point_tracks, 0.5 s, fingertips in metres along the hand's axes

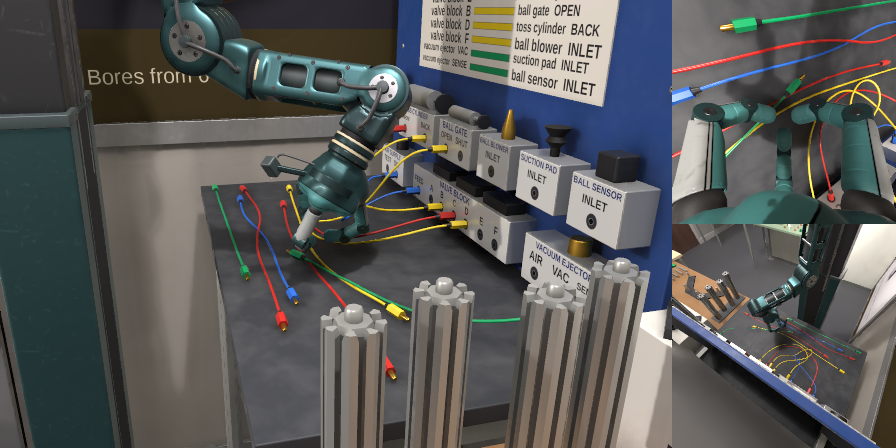R -31 20 907, -27 66 70, 49 -53 69, 22, tips 0 -19 137, 16 9 137, -17 10 136. Base. Camera 375, 1 -94 -34
0: (335.7, 179.3, 0.823)
1: (306.8, 244.0, 0.893)
2: (321.1, 228.9, 0.921)
3 thumb: (0.000, -0.019, 0.137)
4 index: (0.016, 0.009, 0.137)
5 middle: (-0.017, 0.010, 0.136)
base: (0.000, 0.000, 0.000)

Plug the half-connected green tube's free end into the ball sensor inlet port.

0: (318.9, 183.1, 0.874)
1: (289.1, 244.3, 0.939)
2: (300.6, 229.2, 0.970)
3 thumb: (0.000, -0.020, 0.137)
5 middle: (-0.016, 0.010, 0.137)
base: (0.000, 0.000, 0.001)
